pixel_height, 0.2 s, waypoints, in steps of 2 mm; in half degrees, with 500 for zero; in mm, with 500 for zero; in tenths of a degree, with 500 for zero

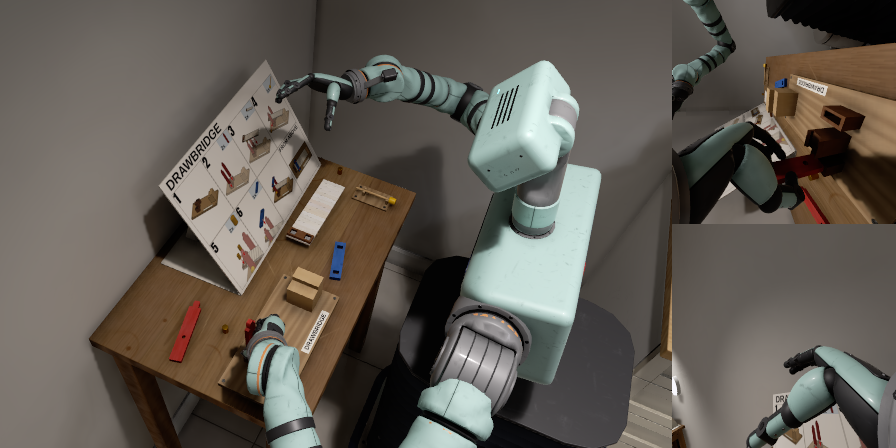R 1 694 821, -41 18 -90, -88 -36 33, 81, tips 13 -10 103, 18 89 104, 3 90 105. L -74 956 499, -56 79 26, -42 0 -91, 12, tips 15 -22 91, 15 -55 92, 5 -37 55. Base. Camera 1842, 6 78 63, 100 -8 0

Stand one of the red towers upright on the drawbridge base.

R304110574 L251337443500500500507t499506500i499493500m500500503 B500500500
